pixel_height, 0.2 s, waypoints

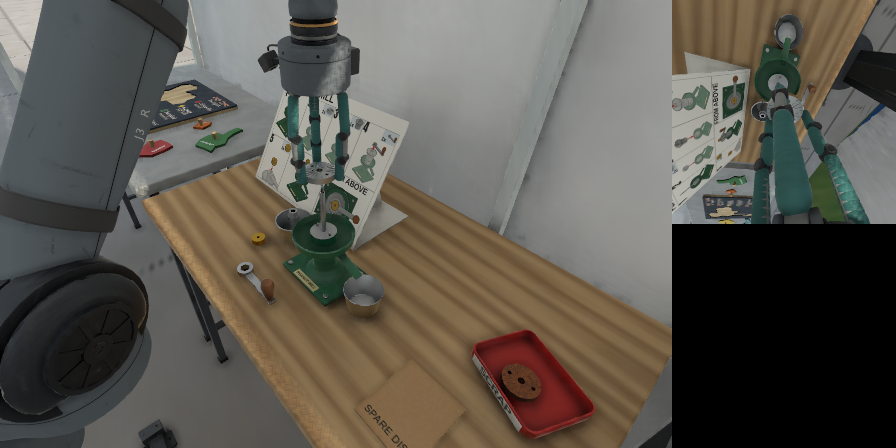R -31 316 542, 0 100 0, 16 0 -99, 56. Base. Camera 573, -1 63 78, 100 1 0

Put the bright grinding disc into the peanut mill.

R320180228501506500492 B500500500
